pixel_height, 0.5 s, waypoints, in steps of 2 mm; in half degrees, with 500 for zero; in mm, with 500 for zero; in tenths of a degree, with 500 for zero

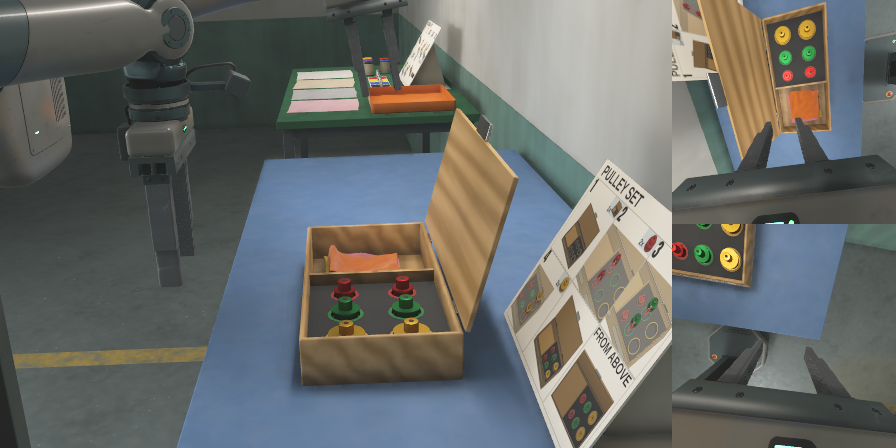R -194 321 808, 0 100 1, 2 1 -100, 77. L 66 207 1266, 16 99 0, -99 16 -1, 42. Base. Camera 1379, -1 33 94, 100 4 0

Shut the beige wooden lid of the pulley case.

R177259529 L476100577500500489500 B500500500
